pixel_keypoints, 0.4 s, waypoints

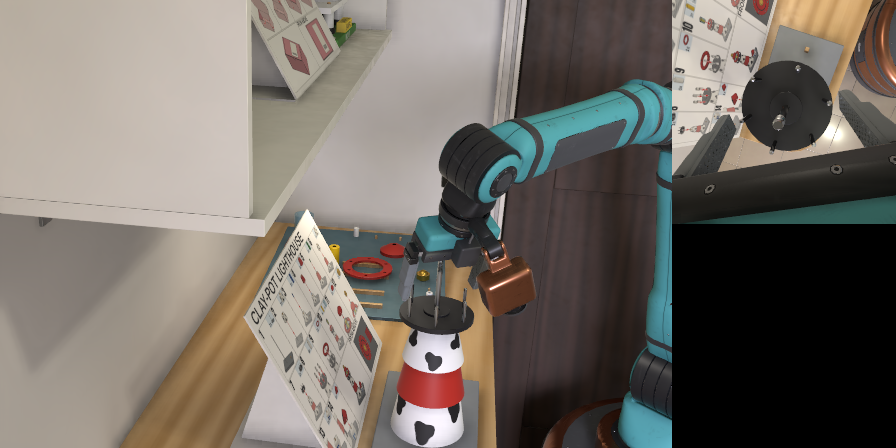R 154 89 1218, -15 75 64, 94 -10 34, 106. Camera 1557, 3 -93 -37

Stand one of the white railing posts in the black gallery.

R618447573564541570634528568
